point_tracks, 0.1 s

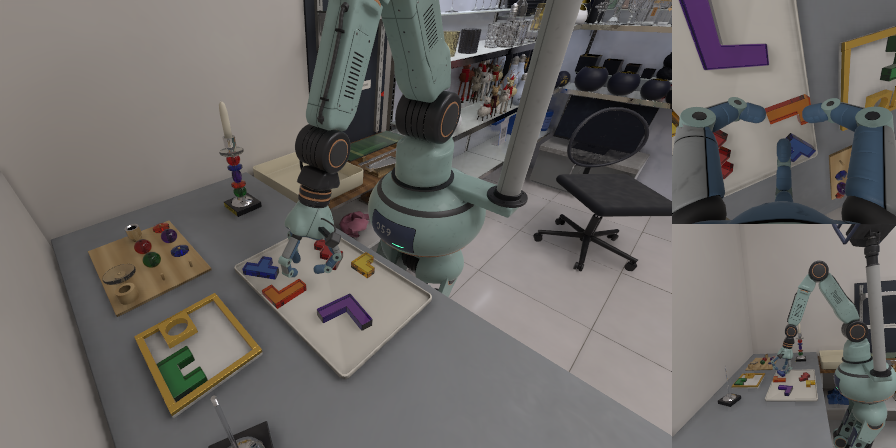R -70 94 662, -19 91 38, -98 -17 -7, 45, tips 0 -30 132, 26 15 132, -26 15 132. Base. Camera 542, -2 -82 -57
0: (310.2, 215.4, 0.617)
1: (316.6, 271.5, 0.665)
2: (285.3, 266.5, 0.660)
3: (0.000, -0.030, 0.132)
4: (0.026, 0.015, 0.132)
5: (-0.026, 0.015, 0.132)
base: (0.000, 0.000, 0.000)

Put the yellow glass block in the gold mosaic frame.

0: (329.8, 213.1, 0.643)
1: (340.6, 263.5, 0.701)
2: (310.6, 261.2, 0.699)
4: (0.027, 0.015, 0.133)
5: (-0.027, 0.015, 0.133)
